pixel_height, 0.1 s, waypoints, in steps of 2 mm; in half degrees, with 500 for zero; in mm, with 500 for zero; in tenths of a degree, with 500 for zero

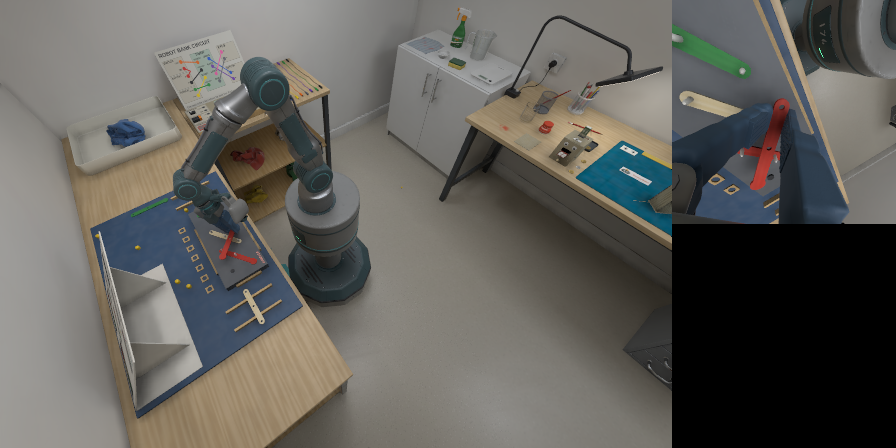R -397 862 567, 28 96 -3, 95 -28 -13, 16. Base. Camera 1778, -2 83 56, 100 2 0

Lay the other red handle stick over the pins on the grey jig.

R236236457499488499494 B500501500
